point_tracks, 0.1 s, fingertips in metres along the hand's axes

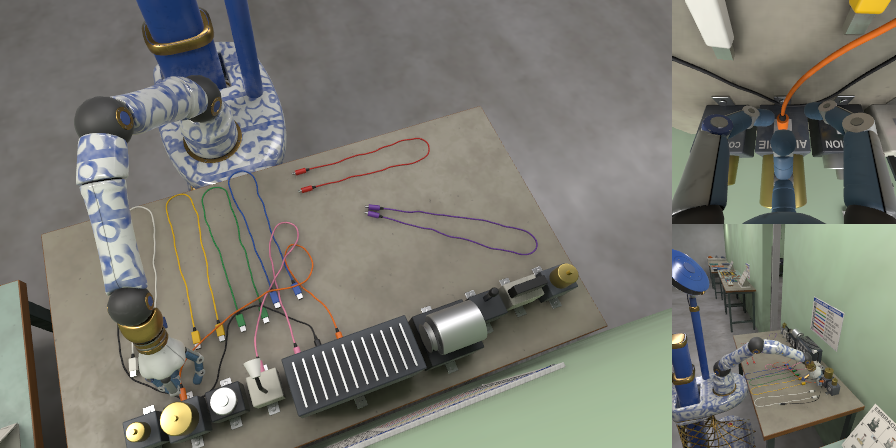R -318 344 979, 17 80 57, 96 -1 -28, 35, tips 0 -21 142, 30 17 146, 17 -10 95. Base. Camera 1086, 2 -40 -92
0: (158.5, 352.1, 0.911)
1: (169.4, 388.8, 0.986)
2: (192.5, 391.1, 0.971)
3 thumb: (0.000, -0.021, 0.142)
4 index: (0.030, 0.017, 0.146)
5 middle: (0.017, -0.010, 0.095)
base: (0.000, 0.000, 0.000)

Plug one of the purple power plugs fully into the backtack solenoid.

0: (157.4, 350.7, 0.907)
1: (168.6, 387.6, 0.983)
2: (191.5, 389.8, 0.968)
4 index: (0.030, 0.018, 0.146)
5 middle: (0.017, -0.011, 0.095)
